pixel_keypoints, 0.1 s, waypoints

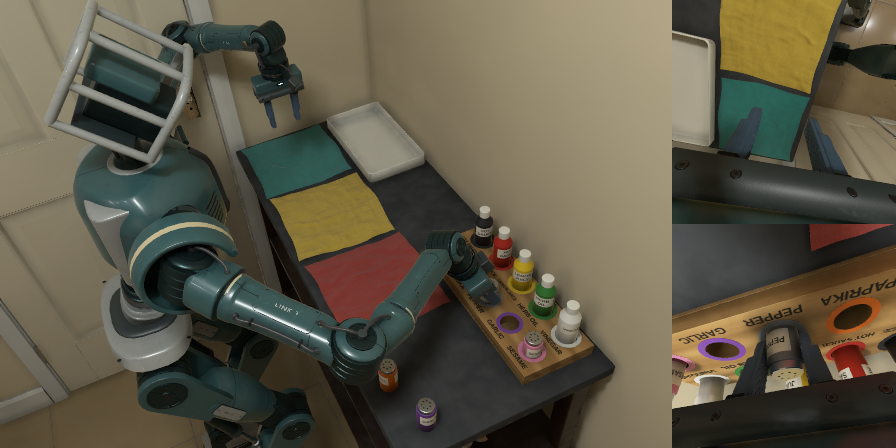R 323 143 1320, 56 48 67, -31 -63 71, 35. L -123 -255 1505, 12 72 69, -91 35 -20, 50. Base. Camera 1897, -11 -72 -69

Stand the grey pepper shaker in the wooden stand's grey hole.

R627563500659619495643581506 L439276500435348500462334500 B500500500
